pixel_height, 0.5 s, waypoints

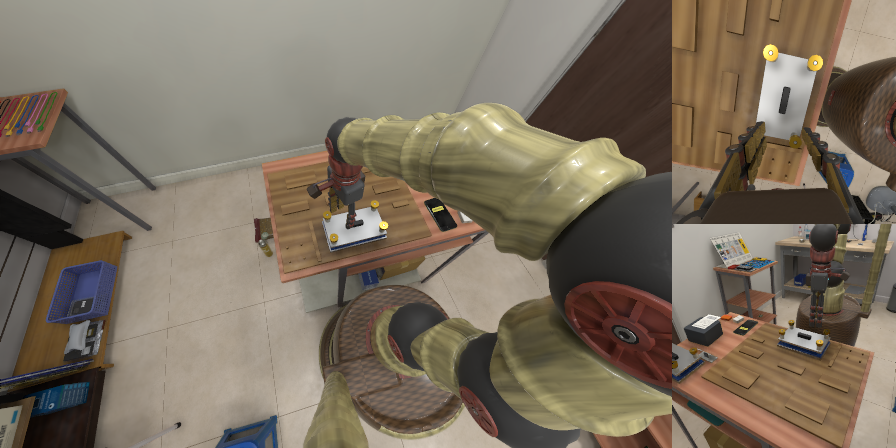R 22 602 355, -1 100 0, 49 1 -87, 59. Camera 760, 0 88 47, 100 0 0

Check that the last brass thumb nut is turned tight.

R364226171500500499521
